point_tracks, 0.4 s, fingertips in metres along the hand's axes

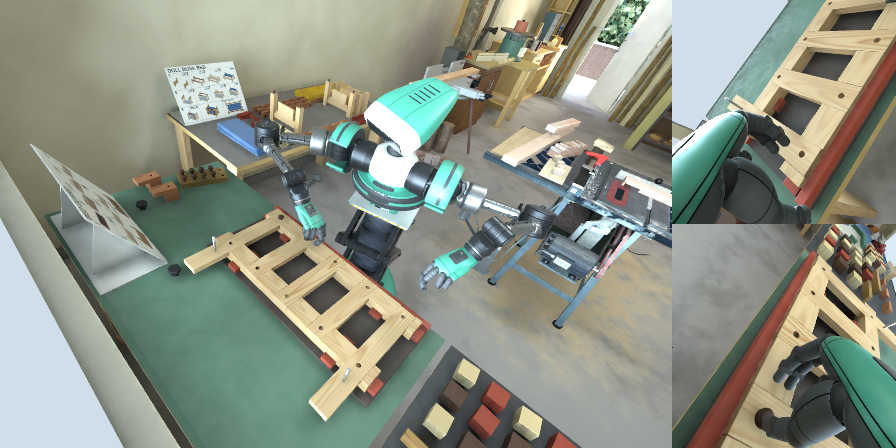R -84 47 1121, -19 74 64, 73 54 -41, 35, tips 15 20 125, 24 70 126, 6 70 126, -10 40 66, -21 39 59. L 283 168 927, -17 75 64, 92 -11 38, 67, tips 15 -6 124, 24 -88 125, 6 -88 125, -10 -40 66, -22 -39 60. Base. Camera 849, 16 -74 -65
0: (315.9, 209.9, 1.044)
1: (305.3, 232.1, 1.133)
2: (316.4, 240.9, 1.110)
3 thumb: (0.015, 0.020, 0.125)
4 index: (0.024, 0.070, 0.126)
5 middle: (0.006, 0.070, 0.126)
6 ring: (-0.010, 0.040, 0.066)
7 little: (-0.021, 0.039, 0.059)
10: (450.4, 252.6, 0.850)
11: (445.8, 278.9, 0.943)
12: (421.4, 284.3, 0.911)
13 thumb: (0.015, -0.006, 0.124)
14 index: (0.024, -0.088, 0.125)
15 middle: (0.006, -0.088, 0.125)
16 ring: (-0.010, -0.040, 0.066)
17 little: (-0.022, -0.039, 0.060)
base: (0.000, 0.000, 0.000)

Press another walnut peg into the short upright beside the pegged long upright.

0: (310.6, 202.8, 1.042)
1: (302.4, 226.8, 1.128)
2: (310.6, 233.4, 1.110)
3 thumb: (0.015, 0.033, 0.123)
10: (447.3, 252.6, 0.848)
11: (443.1, 279.1, 0.941)
12: (418.3, 284.4, 0.908)
17 little: (-0.021, -0.039, 0.060)
